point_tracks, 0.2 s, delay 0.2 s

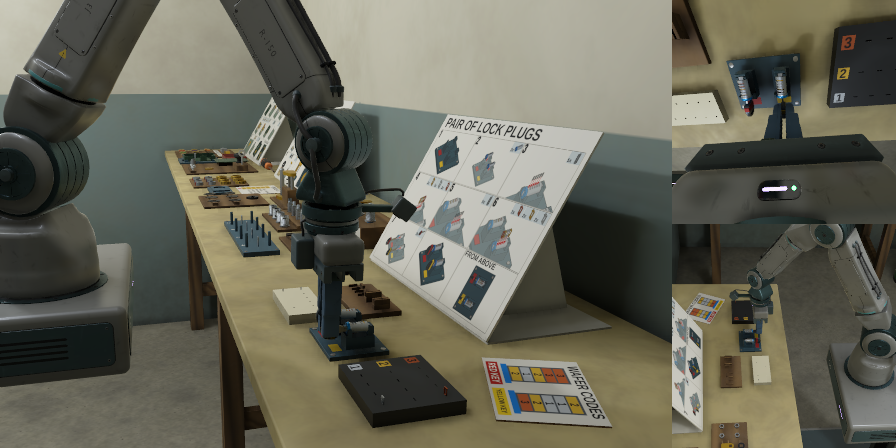R -9 122 809, -3 97 25, 28 25 -93, 5. Camera 331, 0 -98 -22
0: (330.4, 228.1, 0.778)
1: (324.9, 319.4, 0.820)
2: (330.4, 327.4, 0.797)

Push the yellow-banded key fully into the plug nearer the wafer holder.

0: (338.2, 229.4, 0.774)
1: (333.1, 319.4, 0.820)
2: (337.6, 326.5, 0.802)
